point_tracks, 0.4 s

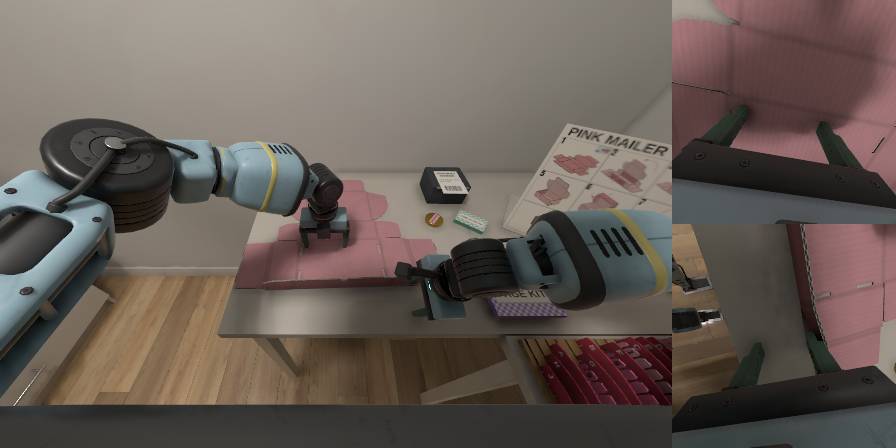R 177 162 499, -15 47 87, -3 -88 47, 58. L -29 54 628, 0 65 76, 100 -1 1, 96. Base. Head 0 48. Camera 516, 0 -67 -74
0: (445.4, 282.9, 0.395)
1: (418.1, 314.4, 0.481)
2: (411.0, 278.1, 0.518)
10: (322.7, 212.7, 0.537)
11: (345.3, 242.0, 0.628)
12: (303.8, 242.4, 0.628)
base: (0.000, 0.000, 0.000)
head: (-0.001, 0.837)

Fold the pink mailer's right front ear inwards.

0: (419.6, 260.3, 0.413)
1: (397.6, 293.3, 0.500)
2: (392.4, 262.2, 0.534)
10: (322.0, 218.5, 0.549)
11: (345.1, 246.7, 0.638)
12: (304.5, 247.2, 0.640)
